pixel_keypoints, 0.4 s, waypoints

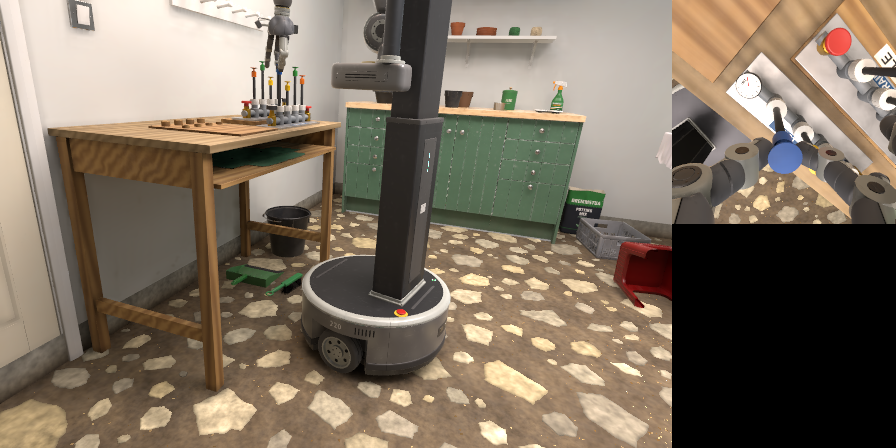R -224 -630 1587, -10 92 39, -35 -40 85, 17, tips 0 -22 175, 30 95 176, 0 18 177, -30 95 176. Base. Camera 999, 5 -95 -32

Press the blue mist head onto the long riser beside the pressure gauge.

R445213500445263491441261508t500484500i500521487m500519501r500522487 B500500500
